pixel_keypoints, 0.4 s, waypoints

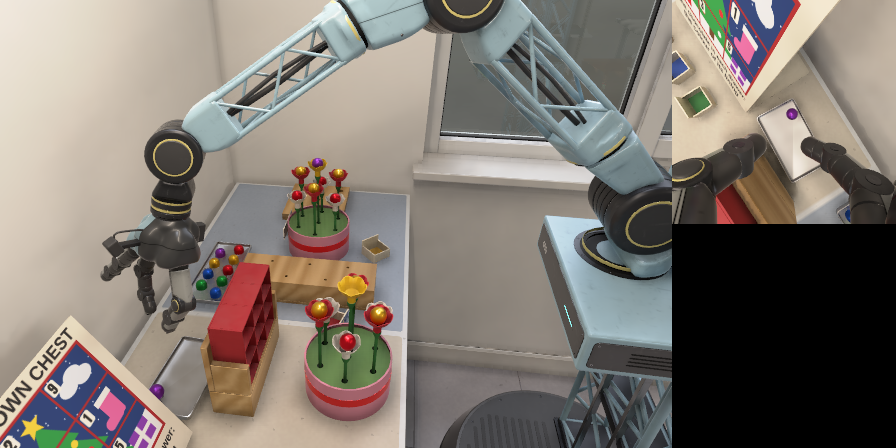R -295 145 823, -22 91 34, -73 -38 56, 36, tips 0 -31 176, 30 125 157, 0 28 178, -30 125 157. Base. Camera 786, 0 -84 -54

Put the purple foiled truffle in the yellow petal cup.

R327636588323731585312705582t500500500i500499500m500500499r500500500 B500500500
